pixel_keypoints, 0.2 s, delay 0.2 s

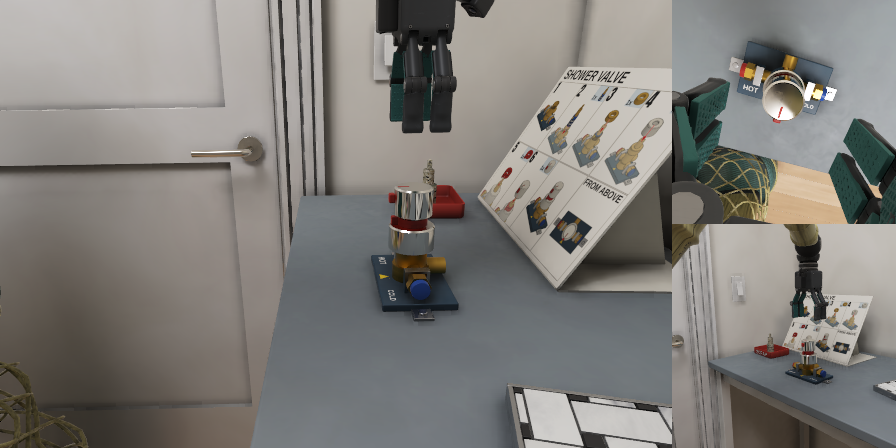R 96 -125 540, 2 94 34, 2 34 -94, 89. Base. Camera 278, -1 -94 -33

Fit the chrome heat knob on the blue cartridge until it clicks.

R585144490572308494591319483 B500500500
